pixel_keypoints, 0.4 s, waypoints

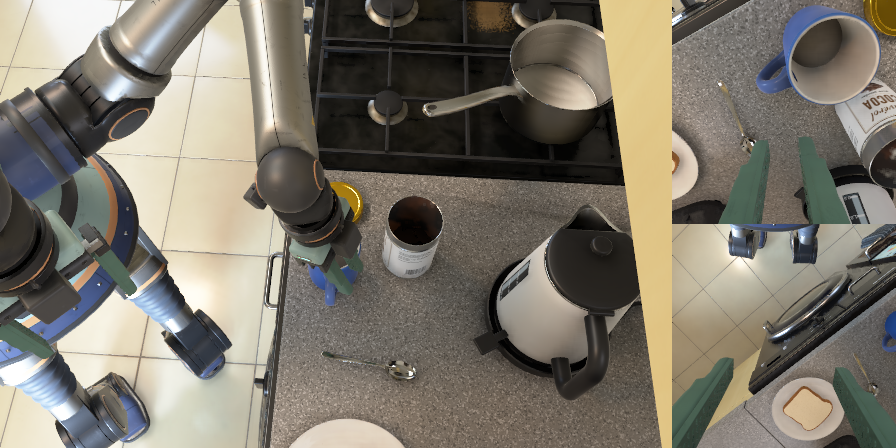R -233 83 603, 1 43 90, 75 -60 28, 80. L 18 66 851, 28 49 83, 41 -84 35, 23. Camera 944, -1 -43 -90

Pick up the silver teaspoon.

R192561500201685500294582500 L467641578509666564501710563
